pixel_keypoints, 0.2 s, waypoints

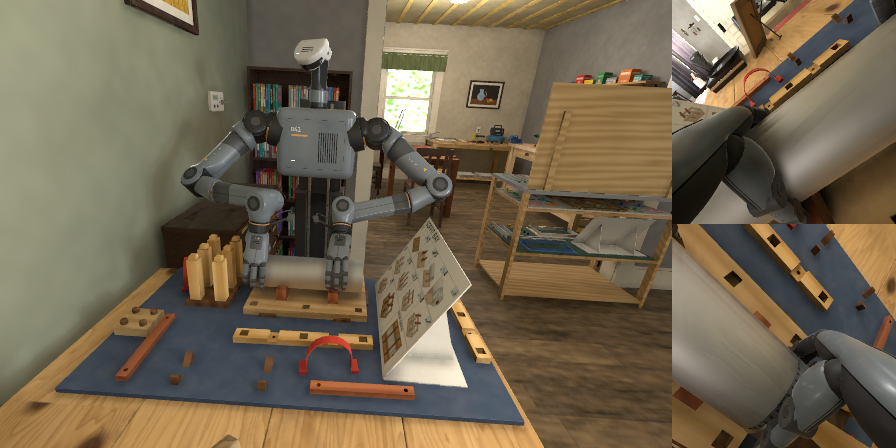R -236 142 1041, -15 63 76, -6 76 -64, 96, tips 16 -13 122, 29 105 124, 6 102 125, -17 98 121. L -9 167 1053, -5 94 34, 4 -34 94, 96, tips 12 5 123, 30 -112 118, 6 -107 124, -18 -110 119. Base. Camera 1322, 5 -94 -34

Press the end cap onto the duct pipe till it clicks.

R424533502428543501421589502t500501501i500501500m500502500r500502500 L498526501497567495495590508t505473503i500511504m501512501r501503501 B500500500
